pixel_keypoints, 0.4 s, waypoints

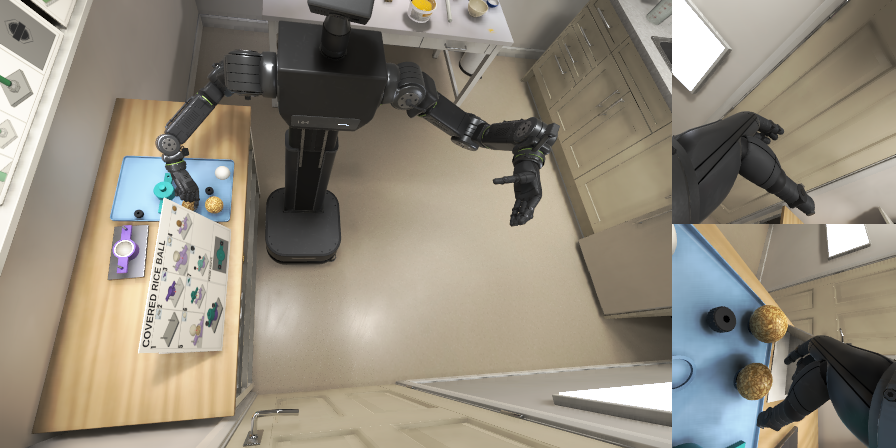R -533 -85 1136, -41 72 56, 83 55 -8, 48, tips 13 -2 104, 13 80 105, 5 37 63, -8 34 56, -18 33 50. L 376 -50 692, -85 44 -29, -48 -88 6, 81, tips 13 10 103, 18 -89 104, 3 -89 105, -11 -90 102, -24 -88 86. Base. Camera 1161, 15 -37 -92

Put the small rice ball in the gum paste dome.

R358430527347462525359475526t500505501i500496501m500500499r500500498l501500499 L707431500 B500500500
